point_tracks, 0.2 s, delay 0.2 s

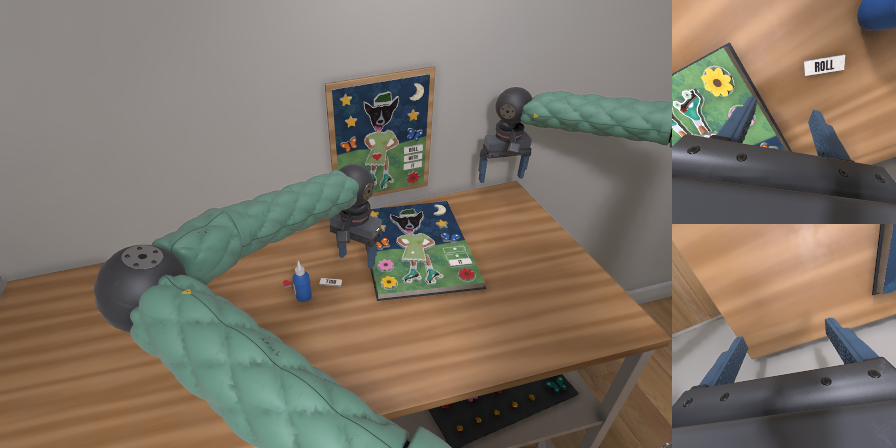R 457 -134 1317, 7 78 63, -99 11 -3, 99. L 50 79 1136, 6 77 63, -85 -29 44, 67. Base. Camera 835, -7 -78 -63
0: (507.4, 135.8, 1.242)
1: (521.5, 172.2, 1.319)
2: (479.3, 176.7, 1.315)
10: (354.0, 216.6, 1.060)
11: (340.3, 250.2, 1.155)
12: (372.1, 261.9, 1.117)
base: (0.000, 0.000, 0.000)

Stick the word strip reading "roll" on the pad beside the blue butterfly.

0: (507.1, 135.7, 1.241)
1: (521.2, 172.0, 1.319)
2: (479.0, 176.6, 1.315)
10: (325.1, 231.1, 1.055)
11: (311.0, 268.3, 1.139)
12: (347.0, 271.4, 1.123)
